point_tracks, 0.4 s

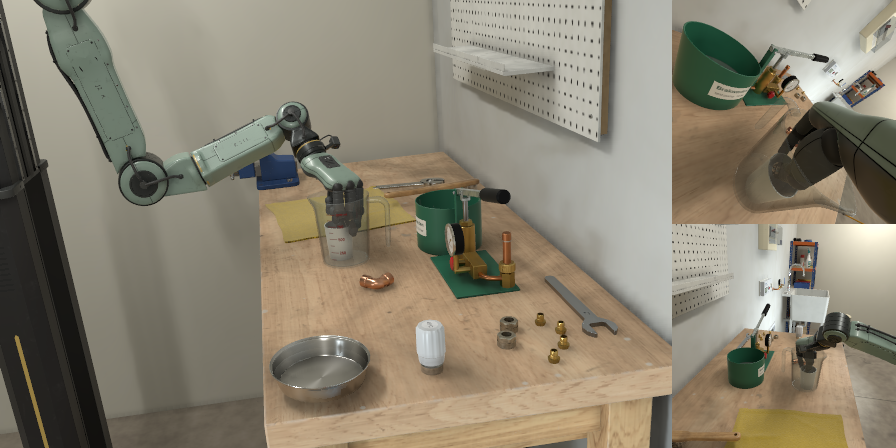R 24 7 1469, 11 98 17, 61 7 -79, 3, tips 19 41 148, 21 72 150, 8 53 87, -13 48 79. Camera 564, -9 -94 -33
0: (340.0, 170.0, 1.448)
1: (342.9, 225.9, 1.478)
2: (349.6, 226.7, 1.460)
3: (0.019, 0.041, 0.148)
4: (0.021, 0.072, 0.150)
5: (0.008, 0.053, 0.087)
6: (-0.013, 0.048, 0.079)

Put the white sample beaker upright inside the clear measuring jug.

0: (339.1, 160.5, 1.442)
1: (341.9, 216.8, 1.471)
2: (348.9, 217.5, 1.453)
3: (0.019, 0.040, 0.148)
5: (0.008, 0.052, 0.089)
6: (-0.013, 0.048, 0.082)
